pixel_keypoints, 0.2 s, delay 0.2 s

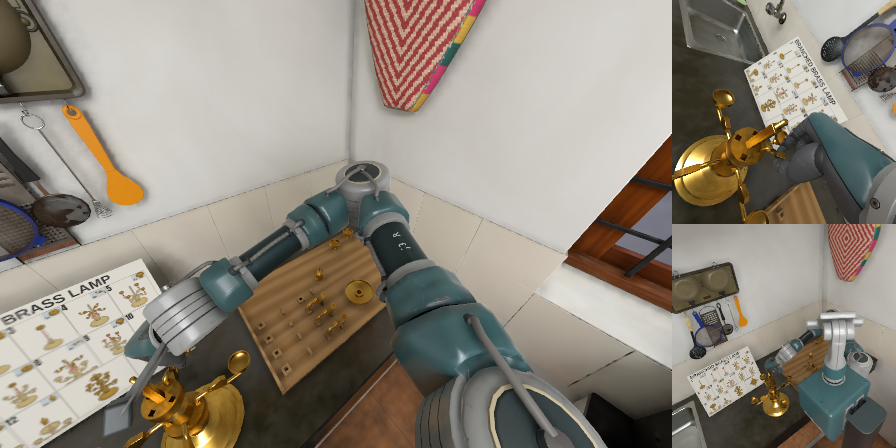R -302 256 416, -4 74 67, -99 -13 9, 1, tips 15 35 124, 17 57 126, 6 45 63, -10 43 56, -22 42 51. Base. Head -40 38. Camera 700, 0 -79 -62

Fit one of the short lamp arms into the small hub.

R300660489343704489330700490t501494500i500507500m500499501r500499502l501499501 B500500500
